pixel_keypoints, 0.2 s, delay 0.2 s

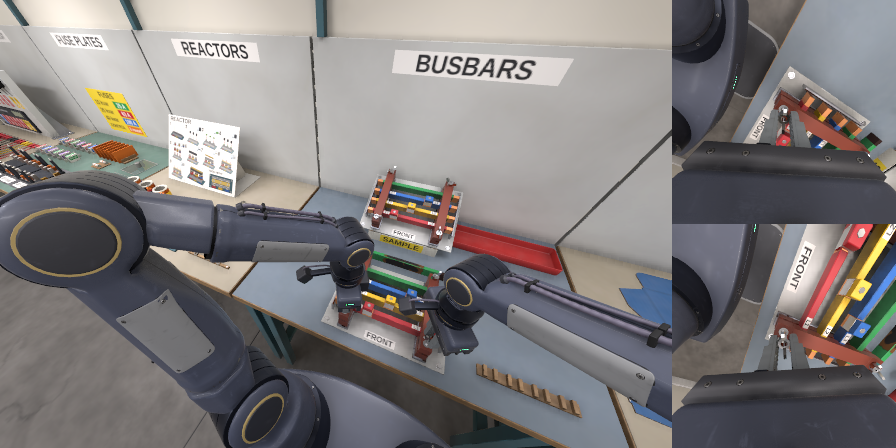R 209 246 486, 0 72 69, -7 -69 72, 16. L 23 193 543, 0 72 69, -7 -69 72, 16. Base. Camera 616, 0 -72 -69

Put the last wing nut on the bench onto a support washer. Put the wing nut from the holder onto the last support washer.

R613632507596676517591662493 L511577502509613492509623513 B500500500
